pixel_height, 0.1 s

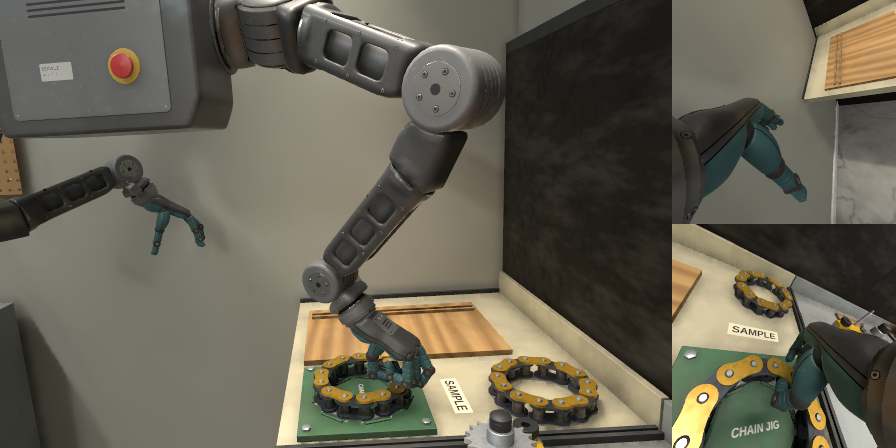R 86 415 710, 3 100 6, 90 0 -45, 18, tips 17 24 107, 17 70 108, 7 44 74, -10 40 66. L -410 247 1131, 1 100 -1, -80 0 -61, 96, tips 15 12 123, 21 -106 124, 4 -106 125, -13 -107 122. Base. Camera 456, -1 18 98, 100 5 0

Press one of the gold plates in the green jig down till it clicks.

R399382047500499500499t500500500i500500500m500500500r500500500 L178245209t500500500i500500500m500500500r500500500 B500500500
